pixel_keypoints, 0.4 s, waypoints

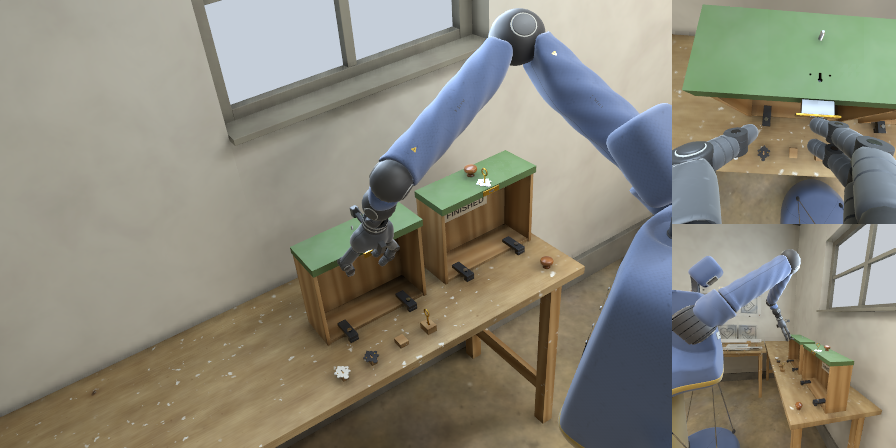R 76 99 1594, -7 55 83, 86 -39 33, 66, tips 0 -46 176, 15 43 178, -15 43 178. Base. Camera 1268, -15 -81 -57

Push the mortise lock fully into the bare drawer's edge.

R530513510510561509539541509t500500500i500500500m500500500 B500500500
